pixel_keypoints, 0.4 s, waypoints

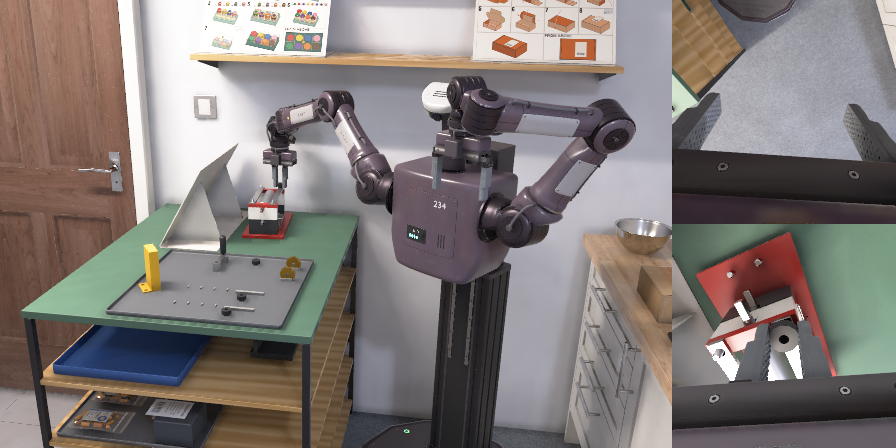R -198 -142 2359, -1 95 32, 94 12 -32, 23. L 268 -76 1446, -1 94 33, 72 24 -66, 110. Base. Camera 779, 2 -95 -33

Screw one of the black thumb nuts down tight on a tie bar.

R443389500443438501444440499 L626365500647456500597438500 B501501500
